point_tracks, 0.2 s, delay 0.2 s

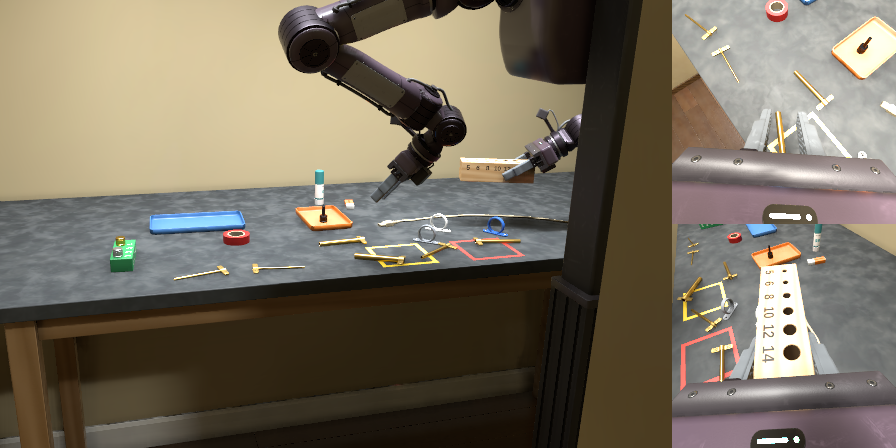R 428 -130 1748, -85 47 21, 7 -30 95, 50. L 96 -64 1491, -62 65 44, 42 -20 88, 30. Base. Camera 543, 2 -95 -31
0: (548.9, 147.9, 1.723)
1: (507.4, 174.8, 1.715)
2: (502.8, 168.4, 1.782)
10: (417.5, 154.8, 1.438)
11: (384.0, 191.4, 1.514)
12: (375.4, 195.1, 1.469)
base: (0.000, 0.000, 0.000)

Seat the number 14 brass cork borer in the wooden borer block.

0: (549.3, 147.7, 1.723)
1: (507.4, 174.0, 1.720)
2: (503.5, 168.6, 1.777)
10: (429.5, 194.8, 1.454)
11: (392.5, 228.6, 1.523)
12: (388.3, 235.5, 1.477)
